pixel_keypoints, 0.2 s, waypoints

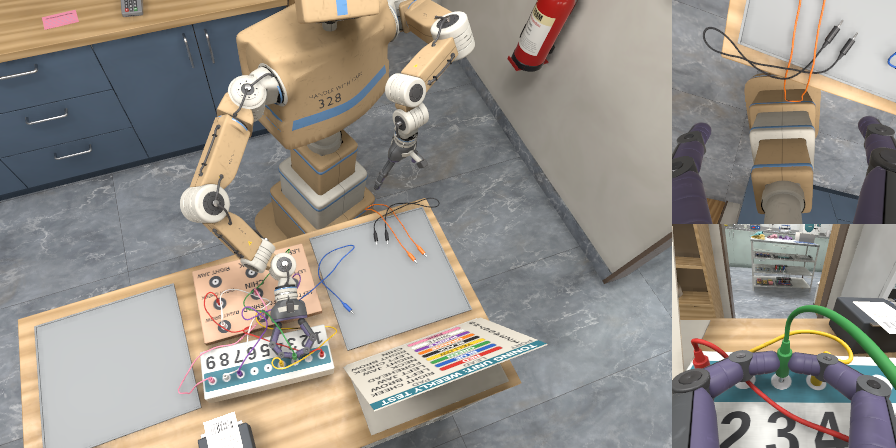R -103 338 1188, 16 96 -25, -98 12 -16, 5, tips 0 -11 130, 0 11 130. L 174 -150 1367, -4 48 88, -76 56 -33, 126, tips 0 75 146, 0 -74 147. Base. Camera 1310, 3 -48 -88

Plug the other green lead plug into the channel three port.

R452629503461699502454700503t500509494i500484491 L566383500
